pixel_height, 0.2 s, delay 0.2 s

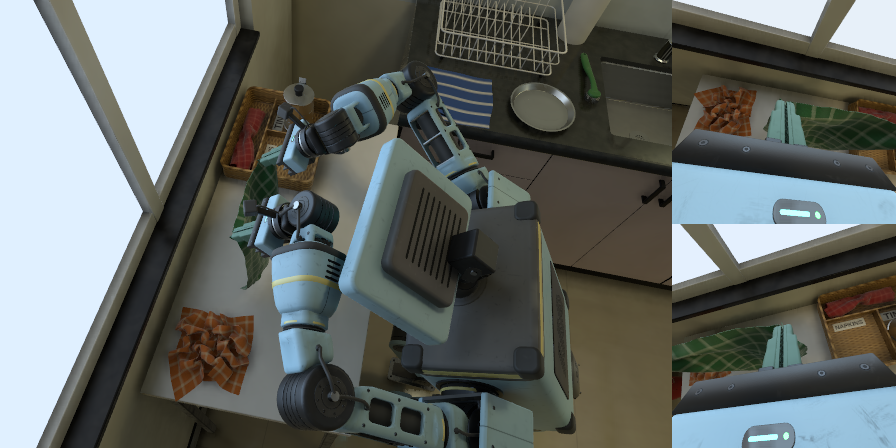R -89 894 675, -71 69 15, 21 0 98, 2. L -132 890 478, -71 69 15, 21 0 98, 2. Base. Camera 1183, 6 87 50, 100 -7 0

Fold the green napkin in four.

R256150315502499508501 L230226314502499506499 B500500500
